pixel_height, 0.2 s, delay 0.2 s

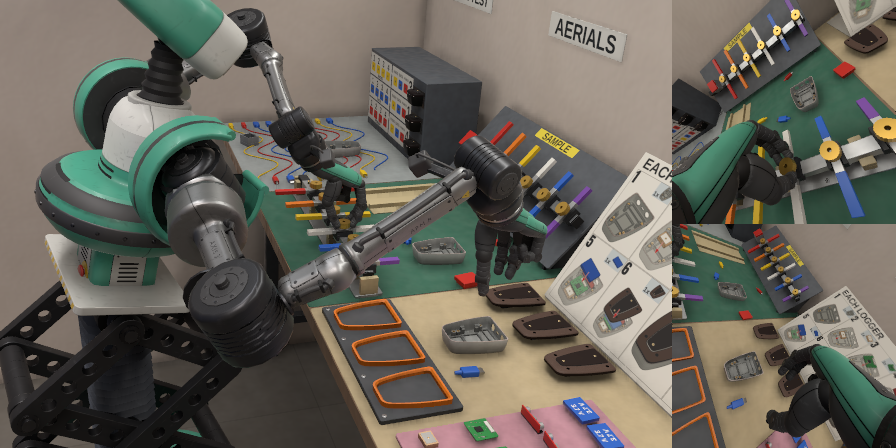R 238 497 908, 0 100 0, 61 0 80, 50, tips 15 14 125, 24 79 125, 7 80 125, -10 41 66, -21 40 59. L 35 597 1293, 0 100 1, -88 0 -47, 16, tips 17 -33 123, 23 -64 125, 5 -63 124, -9 -40 60, -21 -39 54. Base. Camera 670, 1 42 91, 100 -4 0

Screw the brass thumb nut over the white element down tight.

R493276173500500500501t500501500i500500500m500500500r500500500l500500499 L342220073499600501485t502473488i498515495m500512495r500499497l500499499 B500500500
